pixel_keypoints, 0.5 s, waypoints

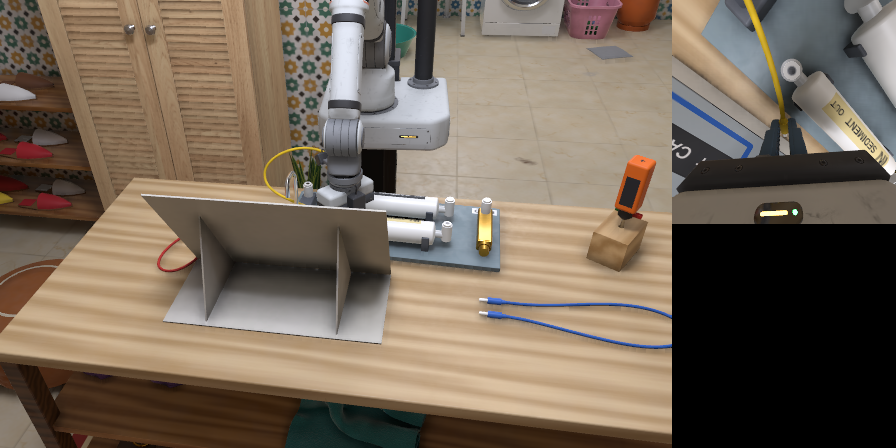R 23 23 1225, 4 83 55, 79 -36 49, 11. Base. Camera 1597, -3 -81 -58

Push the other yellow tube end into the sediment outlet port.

R522392452505460474512454471
